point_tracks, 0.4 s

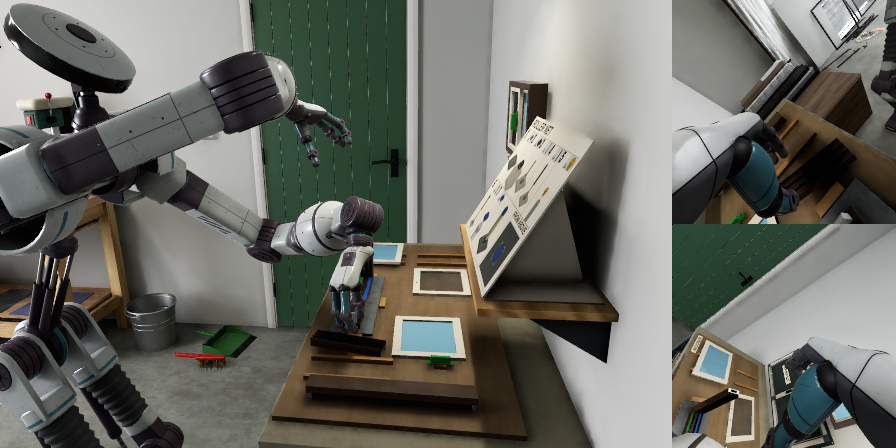R -18 -205 1419, 52 83 20, 53 -50 68, 119, tips 21 -14 152, 30 130 154, 6 130 155. L 41 225 1212, 20 96 22, 40 -28 87, 55, tips 21 -21 153, 30 -96 155, 6 -95 155. Base. Camera 653, -4 -96 -28
0: (305.9, 111.9, 1.394)
1: (314.7, 159.9, 1.371)
2: (341.8, 139.9, 1.466)
3: (0.021, -0.014, 0.152)
4: (0.030, 0.130, 0.154)
5: (0.006, 0.130, 0.155)
10: (342.7, 270.5, 1.185)
11: (358.1, 310.9, 1.244)
12: (346.4, 324.8, 1.179)
13: (0.021, -0.021, 0.153)
14: (0.030, -0.096, 0.155)
15: (0.006, -0.095, 0.155)
base: (0.000, 0.000, 0.000)

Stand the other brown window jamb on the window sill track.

0: (306.0, 111.8, 1.394)
1: (314.7, 159.9, 1.371)
2: (341.8, 139.9, 1.466)
10: (344.3, 289.7, 1.186)
11: (360.7, 326.5, 1.251)
12: (349.8, 343.2, 1.187)
13: (0.021, -0.020, 0.153)
